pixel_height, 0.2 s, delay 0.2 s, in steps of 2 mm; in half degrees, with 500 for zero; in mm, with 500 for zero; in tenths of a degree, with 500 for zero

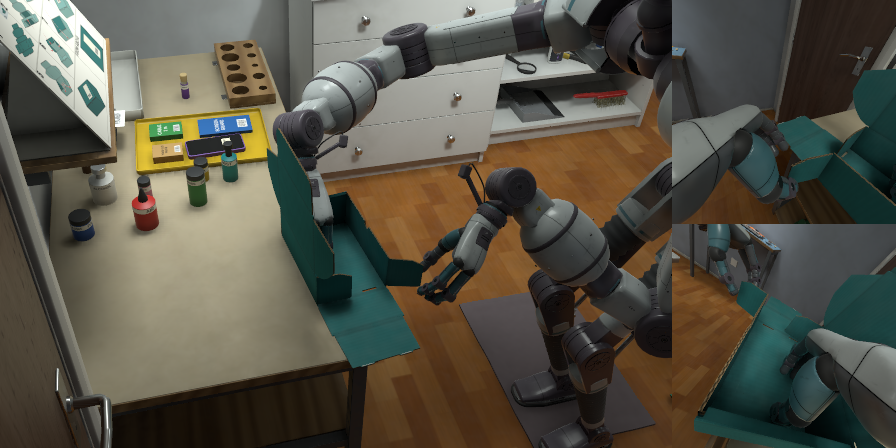R -14 1089 1189, 0 100 0, 20 0 -98, 53, tips 21 21 154, 30 94 154, 6 95 155. L 212 1065 1064, -67 74 1, 1 0 100, 50, tips 21 -22 153, 29 -93 155, 6 -93 155. Base. Camera 1913, 2 66 76, 100 -2 0

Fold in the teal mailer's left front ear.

R316247404500500500502t500500500i500504501m500500500 L410284423500529500499t500500500i501500500m500501500 B500500500
